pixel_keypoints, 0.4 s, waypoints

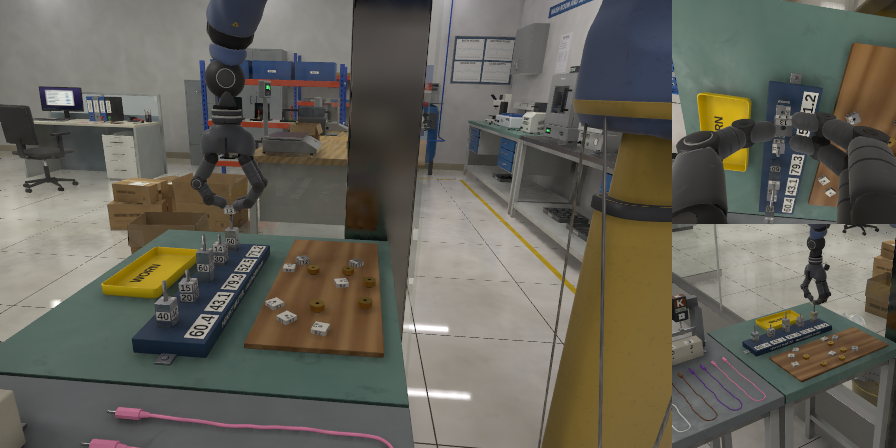R -228 -37 899, -3 95 30, 100 4 -1, 16, tips 0 -21 159, 15 18 160, -15 18 160. Base. Camera 373, 3 -95 -31

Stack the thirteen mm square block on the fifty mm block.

R392391502390474502400474502t500510495i500492496m500492496 B500500501
